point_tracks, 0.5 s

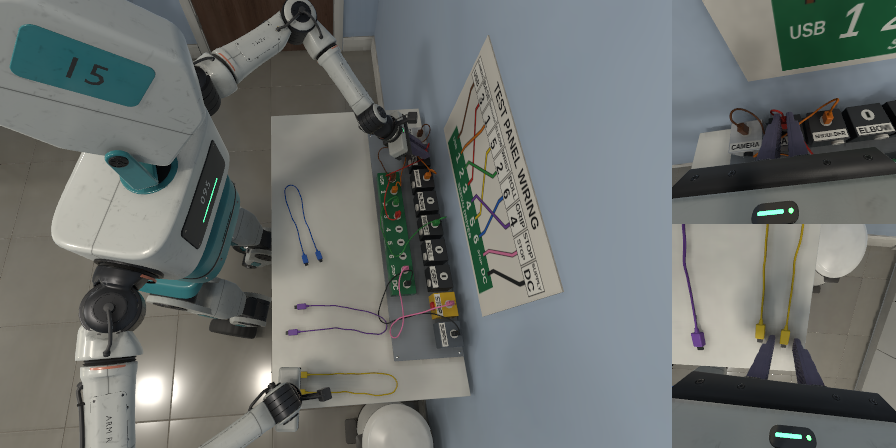R -108 446 958, 0 36 93, -1 93 -36, 33. L 278 -225 1138, 70 21 68, 7 93 -35, 11. Base. Camera 1069, 1 -36 -93
0: (289.0, 396.0, 0.846)
1: (294.8, 380.9, 0.967)
2: (293.7, 403.1, 0.948)
10: (401.4, 137.2, 1.057)
11: (424.3, 155.5, 1.133)
12: (422.8, 147.0, 1.144)
base: (0.000, 0.000, 0.000)

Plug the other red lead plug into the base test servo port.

0: (289.0, 396.0, 0.846)
1: (294.4, 387.7, 0.962)
2: (294.1, 396.1, 0.954)
10: (401.4, 136.9, 1.055)
11: (424.5, 157.2, 1.129)
12: (422.3, 145.1, 1.145)
